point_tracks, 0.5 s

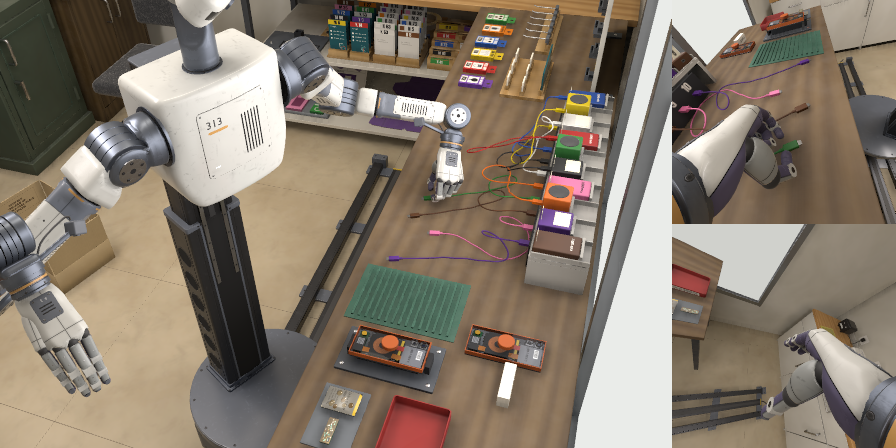R -400 212 1105, 7 75 66, 67 46 -59, 96, tips 15 -12 123, 21 106 124, 4 106 125, -13 107 122, -28 104 102. L 261 -77 1910, -28 73 62, -7 -66 74, 11, tips 17 -28 106, 17 -66 108, 7 -44 74, -9 -40 66, -21 -39 59. Base. Camera 1237, -6 -75 -66
0: (58.0, 306.4, 1.026)
1: (66.7, 336.5, 1.139)
2: (100.0, 378.6, 1.071)
3: (0.015, -0.012, 0.123)
4: (0.021, 0.106, 0.124)
5: (0.004, 0.106, 0.125)
6: (-0.013, 0.107, 0.122)
7: (-0.028, 0.104, 0.102)
10: (447.1, 160.4, 1.835)
11: (429.3, 191.1, 1.922)
12: (431.3, 198.4, 1.899)
13: (0.017, -0.028, 0.106)
14: (0.017, -0.066, 0.108)
15: (0.007, -0.044, 0.074)
16: (-0.009, -0.040, 0.066)
17: (-0.021, -0.039, 0.059)
base: (0.000, 0.000, 0.000)

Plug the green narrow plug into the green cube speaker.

0: (58.1, 306.3, 1.026)
1: (66.8, 336.4, 1.139)
2: (100.1, 378.5, 1.071)
10: (445.5, 165.1, 1.846)
11: (427.8, 195.5, 1.933)
12: (429.8, 202.8, 1.909)
13: (0.018, -0.028, 0.106)
14: (0.018, -0.066, 0.108)
15: (0.007, -0.044, 0.073)
16: (-0.010, -0.040, 0.066)
